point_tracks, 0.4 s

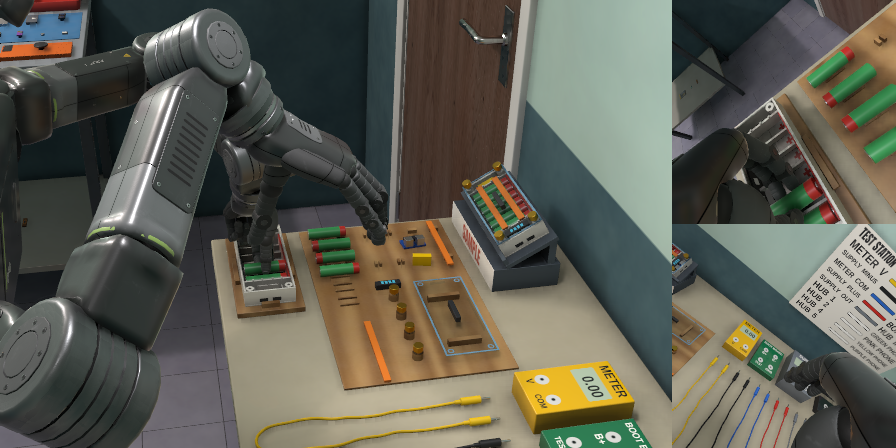R -22 4 952, 0 85 52, 98 -10 16, 96, tips 15 -12 123, 21 106 124, 4 106 125, -13 107 122, -28 104 102. L -112 60 1477, 5 96 29, 18 27 -94, 15, tips 15 -33 124, 24 -63 125, 6 -62 125, -10 -43 56, -22 -42 51. Base. Camera 856, 0 -85 -52
0: (312.3, 119.0, 0.889)
1: (256.2, 232.9, 0.942)
2: (369.4, 221.8, 0.961)
3: (0.015, -0.012, 0.123)
4: (0.021, 0.106, 0.124)
5: (0.004, 0.106, 0.125)
6: (-0.013, 0.107, 0.122)
7: (-0.028, 0.104, 0.102)
10: (258.3, 187.2, 1.443)
11: (264.9, 264.8, 1.461)
12: (262.5, 257.9, 1.494)
13: (0.015, -0.033, 0.124)
14: (0.024, -0.063, 0.125)
15: (0.006, -0.062, 0.125)
16: (-0.010, -0.043, 0.056)
17: (-0.022, -0.042, 0.051)
base: (0.000, 0.000, 0.000)

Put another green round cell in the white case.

0: (312.6, 119.1, 0.889)
1: (256.4, 233.0, 0.942)
2: (369.6, 221.9, 0.961)
10: (258.3, 188.0, 1.443)
11: (264.9, 266.1, 1.458)
12: (262.2, 258.1, 1.496)
13: (0.015, -0.030, 0.124)
14: (0.023, -0.065, 0.125)
15: (0.006, -0.065, 0.125)
17: (-0.021, -0.042, 0.051)
